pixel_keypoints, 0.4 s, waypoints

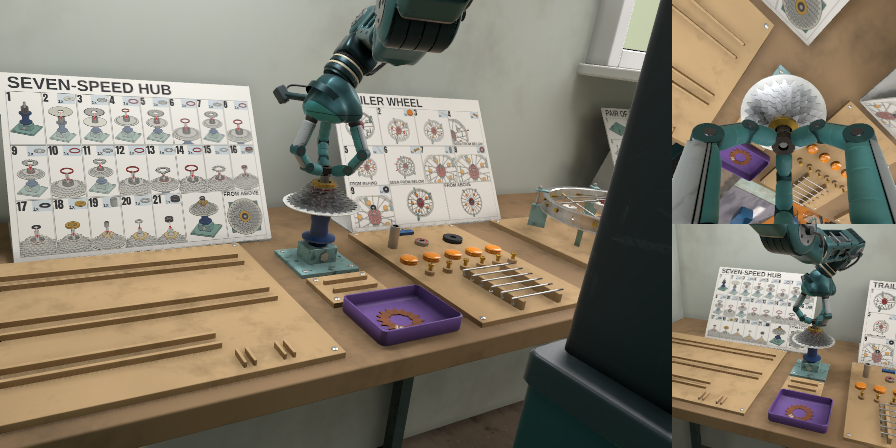R -17 -80 924, -11 94 32, 77 -12 63, 19, tips 0 -18 135, 15 9 135, -15 9 135. Base. Camera 367, 11 -94 -32

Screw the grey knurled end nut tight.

R496316499481423514496427484t500506497i493496496m508495495
